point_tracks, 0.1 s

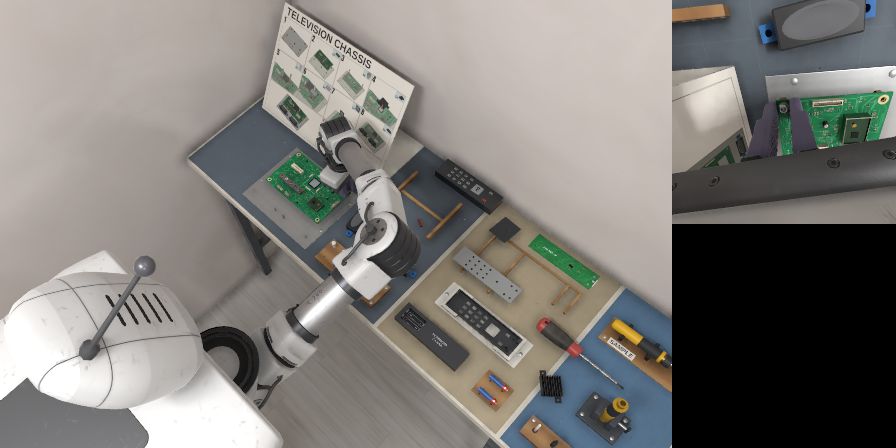R 25 -84 1485, 10 48 87, -60 73 -33, 14. Base. Camera 1282, -10 -48 -87
0: (340.5, 160.8, 1.380)
1: (349.2, 183.9, 1.490)
2: (341.0, 193.7, 1.479)
base: (0.000, 0.000, 0.000)

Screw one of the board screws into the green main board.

0: (340.6, 160.8, 1.380)
1: (345.9, 183.0, 1.493)
2: (344.8, 194.7, 1.477)
